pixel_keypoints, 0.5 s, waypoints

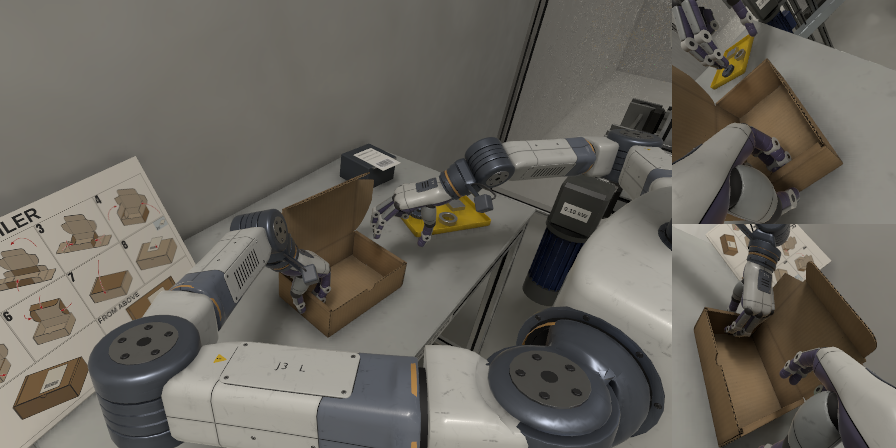R 127 24 938, -24 76 60, -97 -23 -10, 78, tips 15 -1 124, 24 92 125, 6 92 125, -10 40 67, -21 39 59. L -54 152 888, -10 84 54, -72 31 -62, 13, tips 15 -34 124, 24 -61 125, 7 -61 125, -9 -41 62, -21 -40 57. Base. Camera 675, 7 -82 -57

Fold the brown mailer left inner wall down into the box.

R586403605597477592556475597t500503500i500499500m500498500r500500500l500500501 L477517472460606466485584489t500517500i500486500m500485500r499501504l500500501 B500500500
